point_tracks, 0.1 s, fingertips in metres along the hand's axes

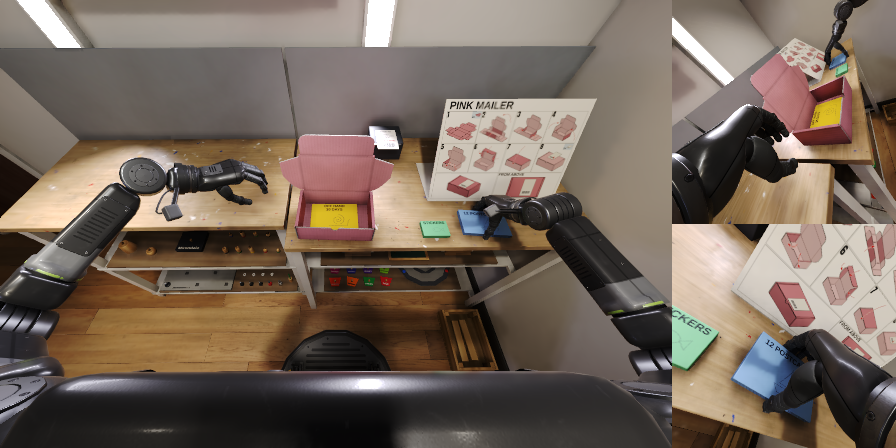R 453 -7 697, 4 55 84, 5 -84 55, 85, tips 16 -4 125, 21 97 127, 4 95 125, -13 95 122, -28 95 107. L -212 -76 588, 37 34 87, -79 61 10, 36, tips 15 -21 124, 21 -72 125, 4 -72 125, -12 -73 122, -27 -75 109. Base. Head 0 54. Camera 586, 0 -56 -83
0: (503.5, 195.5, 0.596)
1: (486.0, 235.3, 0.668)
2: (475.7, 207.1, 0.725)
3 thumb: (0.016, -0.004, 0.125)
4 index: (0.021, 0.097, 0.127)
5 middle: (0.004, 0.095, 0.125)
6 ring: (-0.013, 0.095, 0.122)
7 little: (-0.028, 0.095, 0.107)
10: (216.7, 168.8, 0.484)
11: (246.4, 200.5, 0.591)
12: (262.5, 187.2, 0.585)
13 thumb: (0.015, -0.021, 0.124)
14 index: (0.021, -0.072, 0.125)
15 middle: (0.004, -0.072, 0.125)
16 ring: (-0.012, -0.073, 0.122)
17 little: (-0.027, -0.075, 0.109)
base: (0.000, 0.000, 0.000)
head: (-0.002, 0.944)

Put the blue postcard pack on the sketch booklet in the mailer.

0: (505.7, 193.4, 0.588)
1: (486.9, 231.6, 0.664)
2: (477.9, 207.3, 0.713)
3 thumb: (0.015, 0.012, 0.127)
4 index: (0.021, 0.094, 0.127)
5 middle: (0.005, 0.087, 0.125)
6 ring: (-0.012, 0.092, 0.122)
7 little: (-0.028, 0.096, 0.107)
14 index: (0.022, -0.072, 0.126)
15 middle: (0.004, -0.073, 0.125)
17 little: (-0.027, -0.076, 0.109)
